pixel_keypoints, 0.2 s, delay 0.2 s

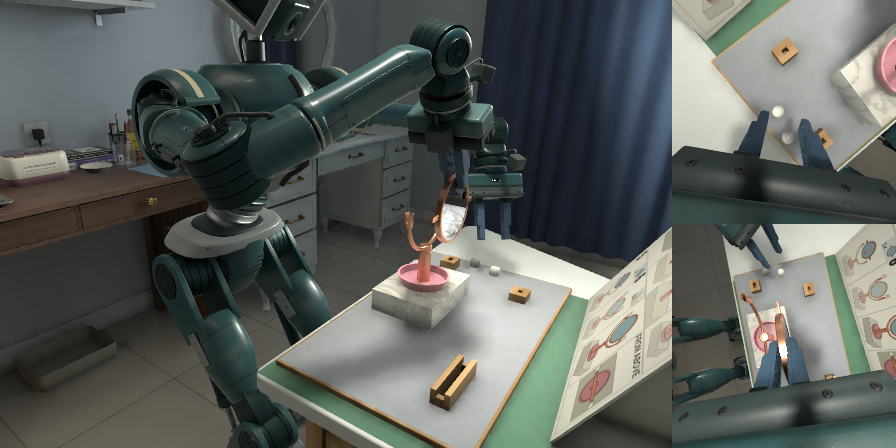R 185 -70 718, 26 73 64, 80 21 -56, 9. L 319 20 947, 2 100 -6, -100 2 -3, 38. Base. Camera 429, 1 -94 -34

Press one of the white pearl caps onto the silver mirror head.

R584316573588411563599414571 L653441515643528512670527514 B500500500
